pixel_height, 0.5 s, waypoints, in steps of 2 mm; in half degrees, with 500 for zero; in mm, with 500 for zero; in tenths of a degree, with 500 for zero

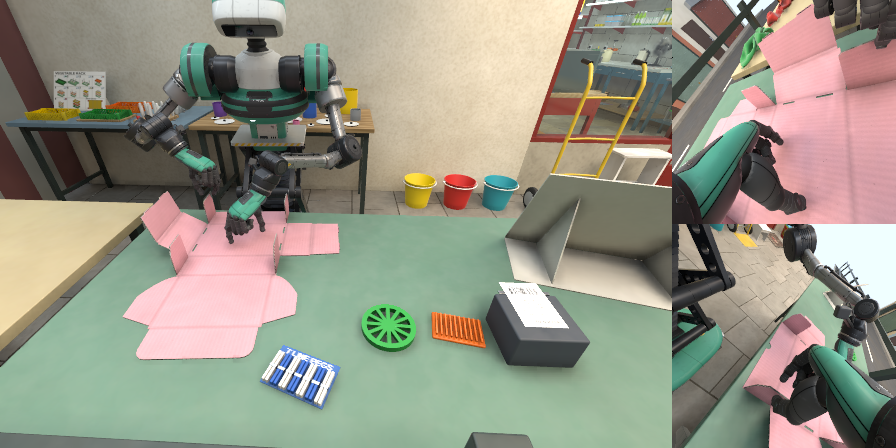R -398 422 862, -2 99 -10, 100 3 2, 10, tips 15 29 124, 16 65 124, 6 43 73, -10 40 66, -21 39 59. L -256 494 733, 1 100 1, 80 -2 61, 55, tips 15 2 124, 15 -93 125, 6 -43 74, -10 -40 66, -22 -39 60. Base. Camera 1297, 0 53 85, 100 -1 0

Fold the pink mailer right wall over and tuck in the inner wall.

R208196427500500500506t500496501i499503501m500500502r500500500l500500500 L247239390500501500497t500498500i500500500m500500500r500500499l500500500 B500500500
